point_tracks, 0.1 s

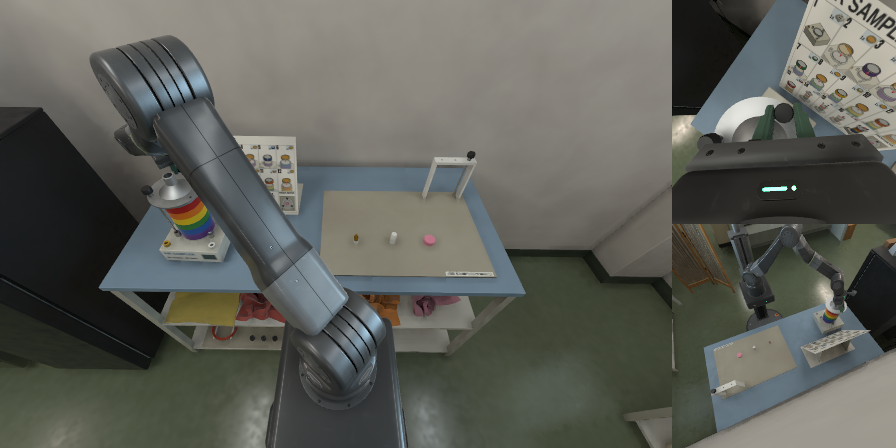R -486 -177 849, -31 28 91, 77 -48 42, 27. Base. Head 1 49. Camera 1571, 0 -65 -76
0: (171.1, 145.9, 0.740)
1: (172.5, 169.6, 0.839)
2: (187.5, 163.8, 0.858)
base: (0.000, 0.000, 0.000)
head: (0.018, 0.859)

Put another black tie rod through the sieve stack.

0: (171.1, 145.8, 0.741)
1: (170.3, 170.4, 0.837)
2: (189.8, 162.8, 0.862)
head: (0.016, 0.859)
